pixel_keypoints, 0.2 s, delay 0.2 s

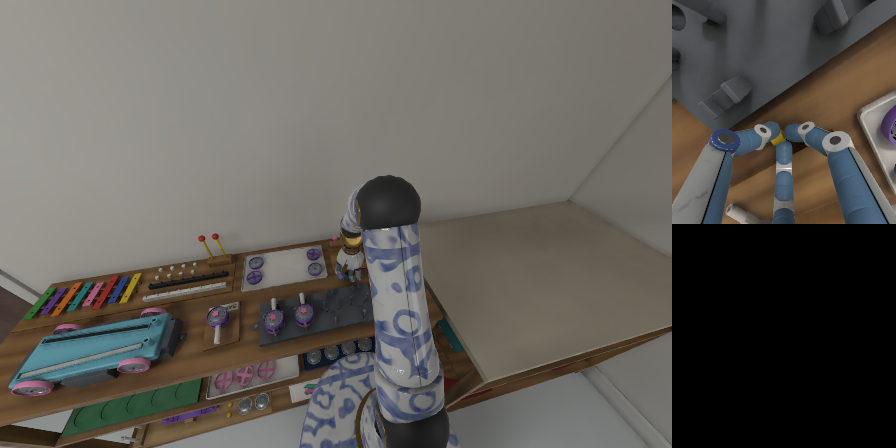R 49 192 824, 0 75 66, -62 -52 59, 10, tips 0 -14 147, 8 5 145, -13 8 147. Base. Camera 1486, 0 -75 -66

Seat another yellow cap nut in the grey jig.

R514544500516582496509571504t500498500i502501500m498502500 B500500500
